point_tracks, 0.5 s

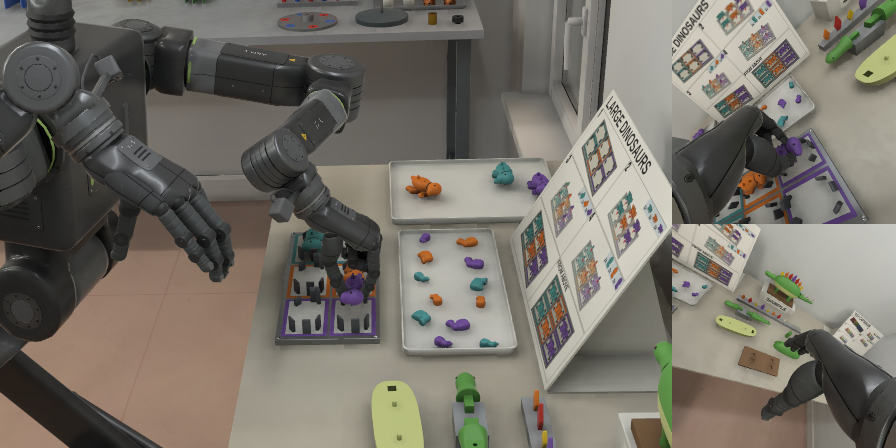R -172 32 1080, 4 89 46, 97 8 -24, 96, tips 15 -12 123, 21 106 124, 4 106 125, -13 107 122, -28 104 102. L 27 93 1483, 4 89 45, -100 1 8, 7, tips 16 -31 124, 16 -60 125, 7 -45 63, -11 -42 56, -22 -41 51. Base. Camera 827, -4 -89 -46
0: (156.5, 148.3, 1.025)
1: (119.1, 249.3, 1.094)
2: (222.4, 259.0, 1.066)
3: (0.015, -0.012, 0.123)
4: (0.021, 0.106, 0.124)
5: (0.004, 0.106, 0.125)
6: (-0.013, 0.107, 0.122)
7: (-0.028, 0.104, 0.102)
10: (351.1, 212.8, 1.428)
11: (344.6, 287.7, 1.484)
12: (363.3, 287.7, 1.482)
13: (0.016, -0.031, 0.124)
14: (0.016, -0.060, 0.125)
15: (0.007, -0.045, 0.063)
16: (-0.011, -0.042, 0.056)
17: (-0.022, -0.041, 0.051)
base: (0.000, 0.000, 0.000)

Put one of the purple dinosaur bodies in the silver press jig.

0: (156.4, 148.7, 1.024)
1: (118.9, 249.7, 1.093)
2: (222.3, 259.5, 1.066)
10: (352.8, 220.2, 1.427)
11: (347.2, 293.5, 1.485)
12: (361.1, 293.7, 1.483)
13: (0.017, -0.044, 0.121)
14: (0.017, -0.048, 0.122)
17: (-0.021, -0.041, 0.051)
